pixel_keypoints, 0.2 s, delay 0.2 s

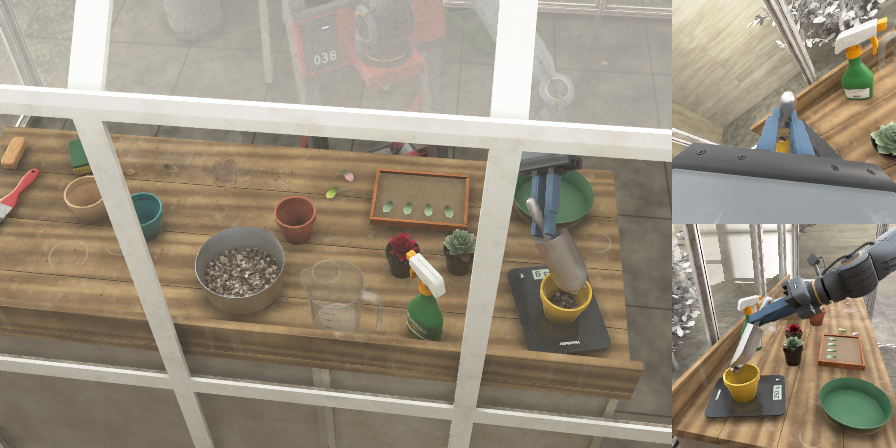R 398 11 1652, -11 97 -22, -64 10 76, 17. Camera 1522, -4 -64 -77

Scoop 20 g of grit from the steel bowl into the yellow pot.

R702420485696513504691511499
